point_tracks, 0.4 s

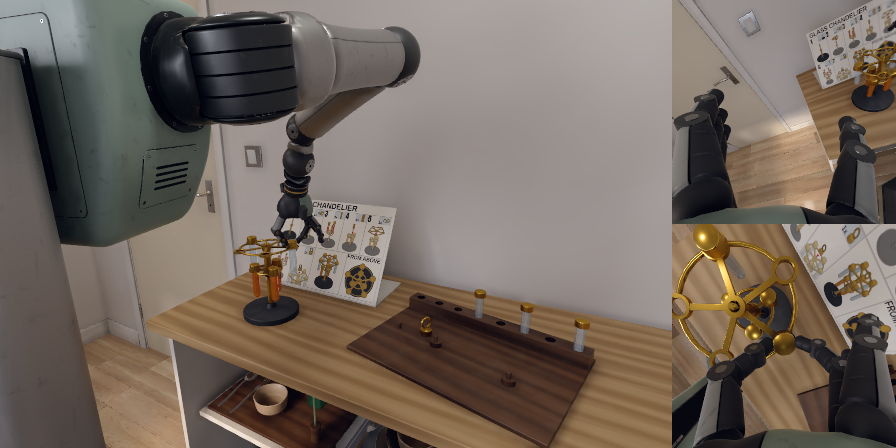R -119 42 1079, -13 83 55, 86 -18 48, 22, tips 0 -20 145, 23 87 141, 0 19 146, -23 78 145. L -609 -123 1003, 50 15 85, 67 56 -49, 126, tips 0 76 145, 23 -74 147, 0 -74 147, -23 -74 147. Base. Camera 1345, -3 -96 -26
0: (294.1, 200.6, 1.013)
1: (283.7, 240.2, 1.069)
2: (297.9, 237.1, 1.089)
3: (0.000, -0.020, 0.145)
4: (0.023, 0.087, 0.141)
5: (0.000, 0.019, 0.146)
6: (-0.023, 0.078, 0.145)
10: (39.0, 161.0, 0.901)
11: (104.3, 189.4, 0.968)
12: (82.6, 160.2, 1.039)
13: (0.000, 0.076, 0.145)
14: (0.023, -0.074, 0.147)
15: (0.000, -0.074, 0.147)
16: (-0.023, -0.074, 0.147)
base: (0.000, 0.000, 0.000)

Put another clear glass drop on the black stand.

0: (294.4, 201.4, 1.013)
1: (286.5, 240.3, 1.072)
2: (295.6, 238.4, 1.085)
3: (0.000, -0.012, 0.141)
4: (0.023, 0.089, 0.140)
5: (0.000, 0.005, 0.141)
10: (39.0, 161.1, 0.901)
11: (104.3, 189.4, 0.968)
12: (82.6, 160.2, 1.039)
